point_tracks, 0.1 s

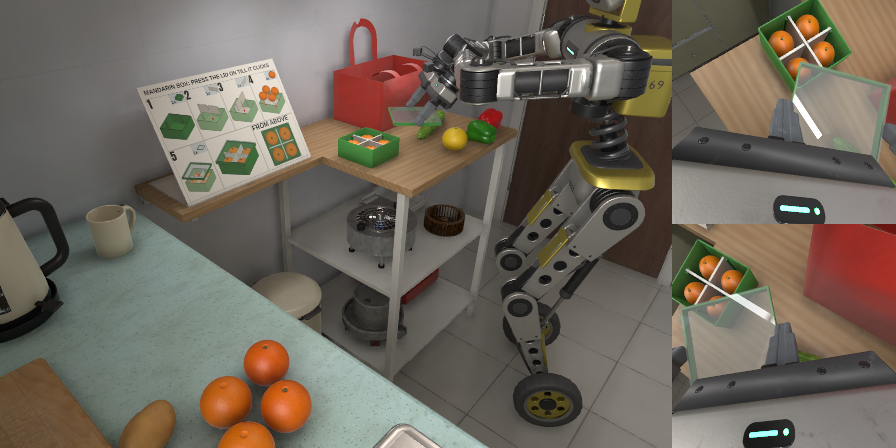R 234 -375 1552, -58 69 43, 0 -53 85, 0. L 237 -294 1418, -57 73 38, -5 -49 87, 0. Base. Camera 632, 0 -86 -51
0: (435.4, 71.6, 1.500)
1: (410.2, 104.2, 1.543)
2: (409.4, 102.1, 1.560)
10: (445.5, 85.2, 1.373)
11: (417.3, 119.2, 1.427)
12: (418.6, 121.3, 1.410)
base: (0.000, 0.000, 0.000)

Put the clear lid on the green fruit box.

0: (436.2, 71.9, 1.493)
1: (411.2, 105.0, 1.533)
2: (410.2, 103.0, 1.551)
10: (445.9, 84.2, 1.375)
11: (417.5, 117.6, 1.432)
12: (418.7, 119.9, 1.415)
base: (0.000, 0.000, -0.045)
